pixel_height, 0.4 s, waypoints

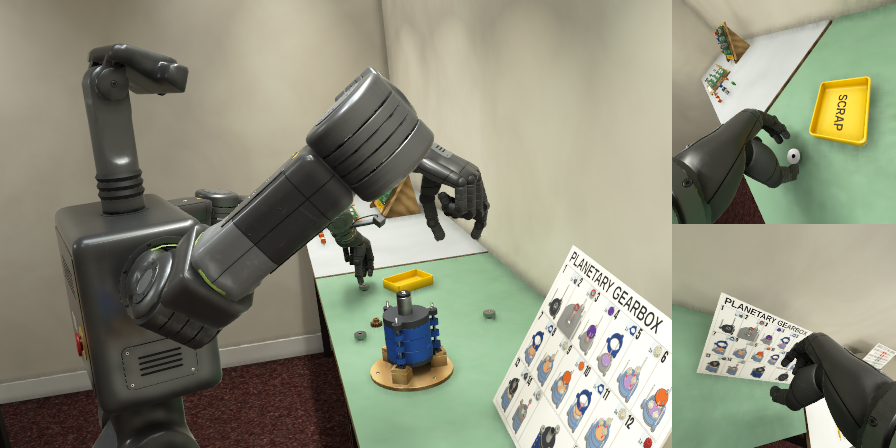R 139 275 968, 0 100 0, 94 0 -33, 21, tips 15 22 124, 15 72 126, 6 44 74, -10 40 66, -22 39 59. L 0 587 1752, 0 100 0, -32 0 -95, 42, tips 15 -18 125, 23 -75 126, 6 -75 125, -10 -40 66, -21 -39 60. Base. Camera 628, -3 24 97, 99 12 0

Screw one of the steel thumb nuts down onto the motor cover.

R457230352500500500499t500500500i500499500m500500500r500500500l500499499 L363277033500500500494t500495500i500507500m500505500r500500500l500500500 B500500500
